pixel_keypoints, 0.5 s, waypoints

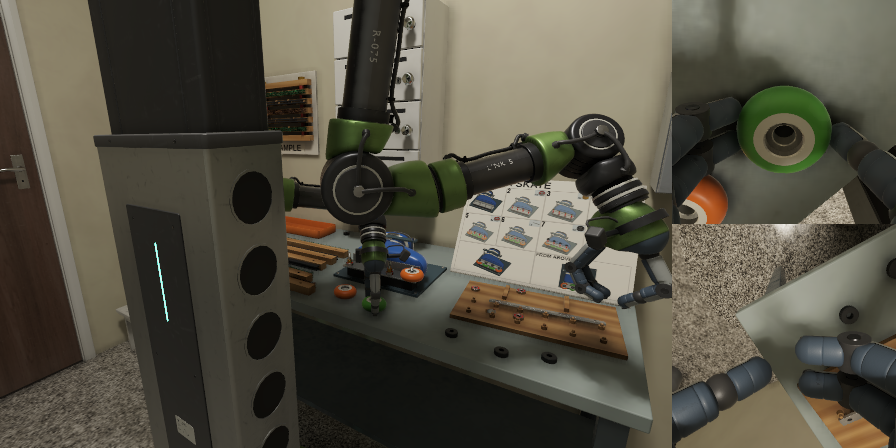R 408 117 539, 2 96 26, -53 -21 82, 14, tips 0 -16 130, 12 15 131, -12 15 131. L 91 185 873, 3 96 26, -4 26 -96, 54, tips 0 37 146, 12 -35 147, -12 -34 147. Base. Camera 426, -3 -97 -26

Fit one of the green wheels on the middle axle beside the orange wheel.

R788500500784622503762611497t500500500i500499500m500500500 L536534495538613506536597486t500465488i500527493m500527493 B500500500
